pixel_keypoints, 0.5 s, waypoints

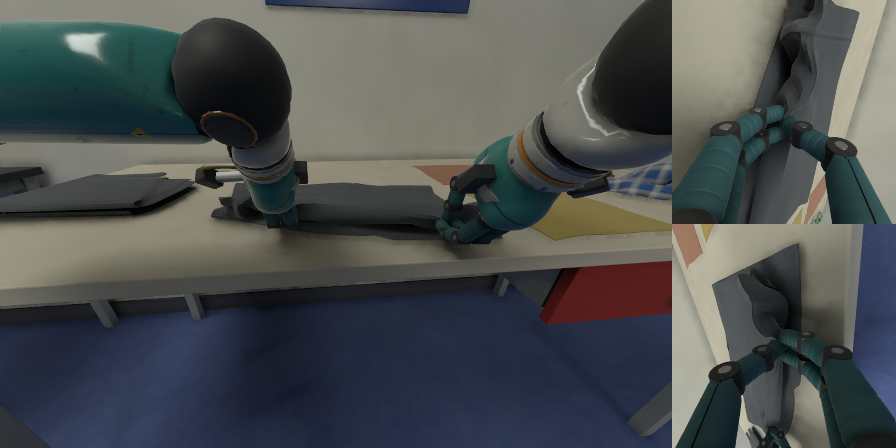R 166 -5 322, -1 31 95, 0 95 -31, 0, tips 0 -8 146, 12 4 147, -12 4 147. L -85 -29 377, -8 27 96, -6 -96 26, 0, tips 0 5 145, 12 -7 147, -12 -4 146. Base. Head 0 26. Camera 975, 0 -90 -44

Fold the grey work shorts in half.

R679438498613488499615507499t500529481i500477487m500477487 L434425498448467499448485499t500473483i500523487m500521488
